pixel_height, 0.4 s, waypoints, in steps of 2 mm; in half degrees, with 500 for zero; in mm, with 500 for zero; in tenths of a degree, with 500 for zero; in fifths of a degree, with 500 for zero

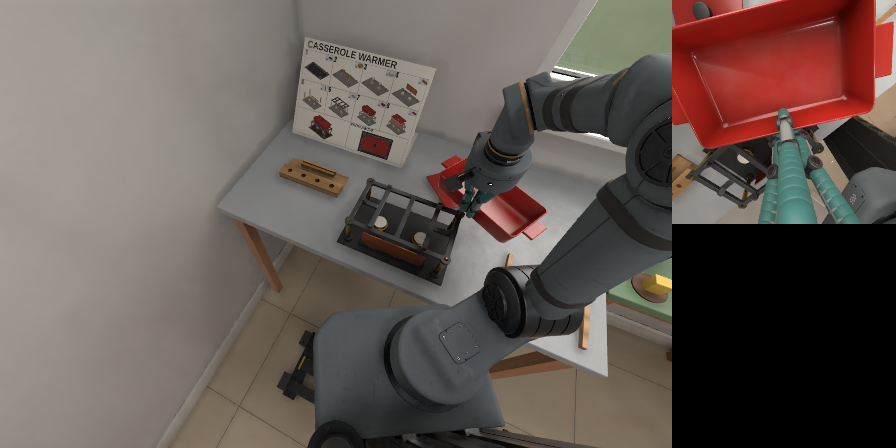R 316 559 391, 11 99 8, 90 -6 -44, 8. Base. Head -4 58. Camera 1519, 0 85 53, 100 0 0

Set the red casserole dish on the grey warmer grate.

R422218481502458498492 B500500500 E500500
